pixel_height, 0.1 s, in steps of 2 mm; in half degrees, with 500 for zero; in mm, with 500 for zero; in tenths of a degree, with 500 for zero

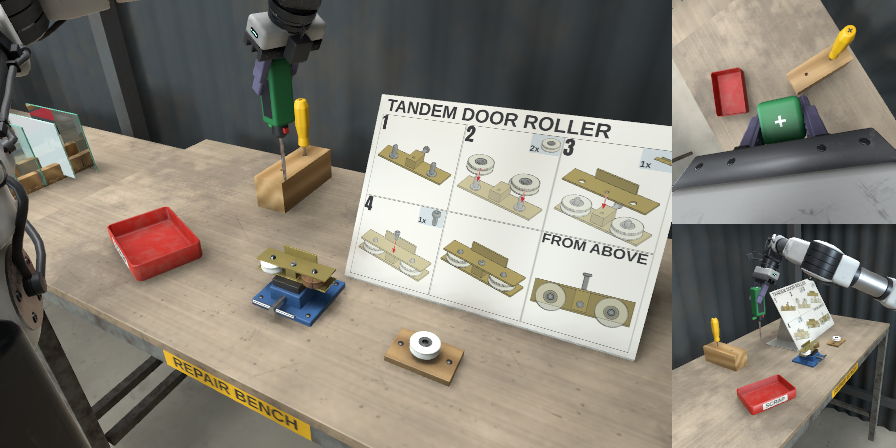R -112 205 779, -34 85 40, 76 0 65, 42. Base. Camera 1338, -2 53 85, 100 4 0

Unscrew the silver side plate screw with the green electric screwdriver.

R272092566499514500490 B500500500
